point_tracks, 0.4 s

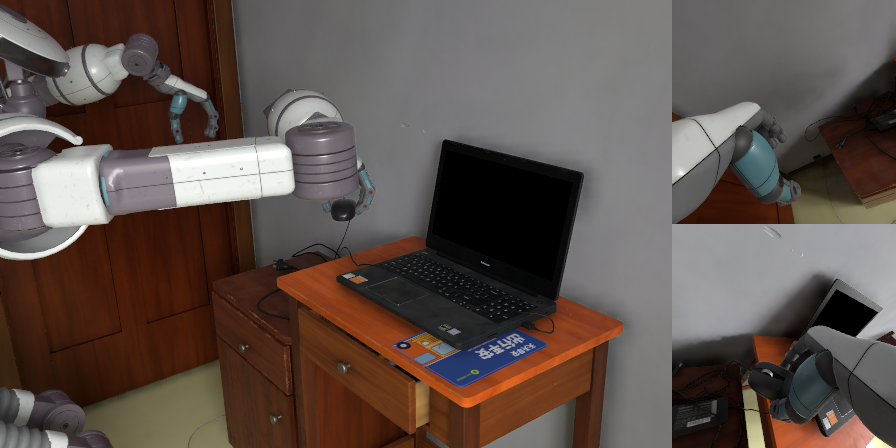R 19 -45 1697, 4 94 34, 100 -1 -9, 53, tips 21 20 153, 30 94 155, 6 93 154. L -382 -245 1972, 5 94 34, -77 25 -58, 73, tips 22 -11 153, 30 -105 154, 6 -105 154. Camera 825, -5 -94 -34
0: (341.3, 153.7, 1.656)
1: (327.5, 204.0, 1.700)
2: (358.7, 203.6, 1.694)
3: (0.021, 0.020, 0.153)
4: (0.030, 0.094, 0.155)
5: (0.006, 0.093, 0.154)
10: (188.6, 88.1, 1.931)
11: (178.4, 135.7, 1.944)
12: (209.0, 129.5, 1.999)
13: (0.022, -0.011, 0.153)
14: (0.030, -0.105, 0.154)
15: (0.006, -0.105, 0.154)

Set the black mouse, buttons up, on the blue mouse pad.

0: (340.5, 156.2, 1.635)
1: (329.9, 206.8, 1.680)
2: (355.0, 206.9, 1.672)
3: (0.022, 0.039, 0.150)
4: (0.030, 0.082, 0.153)
5: (0.006, 0.086, 0.153)
10: (188.6, 88.2, 1.930)
11: (178.4, 135.8, 1.944)
12: (209.0, 129.5, 1.998)
